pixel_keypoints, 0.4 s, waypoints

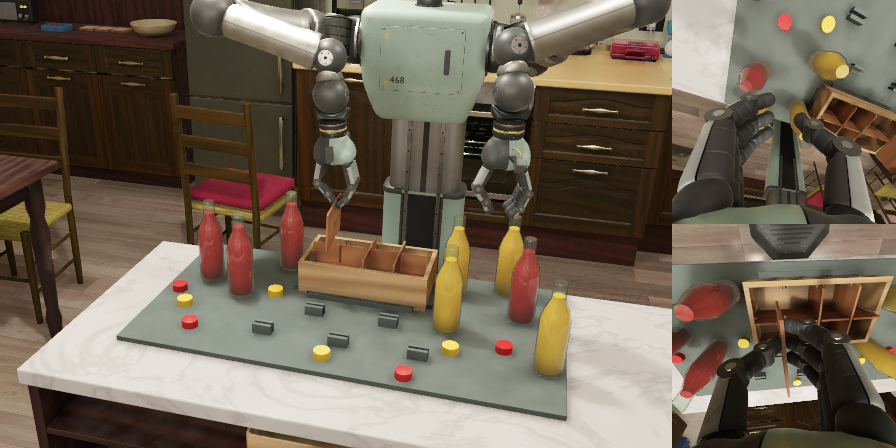R 4 -58 1632, 6 92 38, 97 3 -23, 0, tips 0 -10 144, 23 7 146, 0 7 146, -23 7 146. L 327 -35 1458, -2 91 41, -100 -1 -2, 22, tips 0 21 145, 23 -19 147, 0 -19 147, -23 -19 147. Base. Camera 824, 1 -91 -41

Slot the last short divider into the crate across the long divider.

R503385509503461509511461509t500512494i500494497m500494497r500493497 L668387500650472500674472500t500500500i500500500m500501500r500500500 B500500500
